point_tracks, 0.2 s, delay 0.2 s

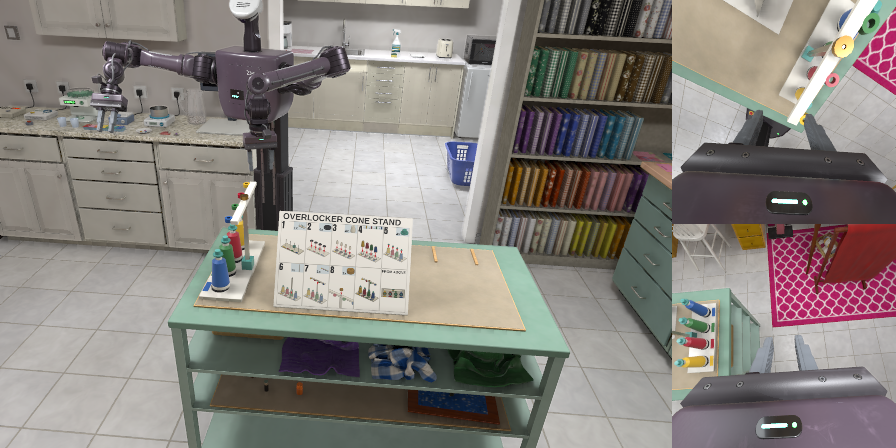R -811 -335 1733, -8 99 -13, -100 -8 5, 30. L -267 -205 1749, -4 88 47, -94 13 -31, 60. Base. Camera 1808, 4 -89 -46
0: (109.5, 95.3, 1.749)
1: (111.5, 128.2, 1.732)
2: (97.6, 127.3, 1.735)
10: (258.7, 132.7, 1.693)
11: (248.8, 166.4, 1.737)
12: (271.0, 164.4, 1.761)
base: (0.000, 0.000, 0.000)

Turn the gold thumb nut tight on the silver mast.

done
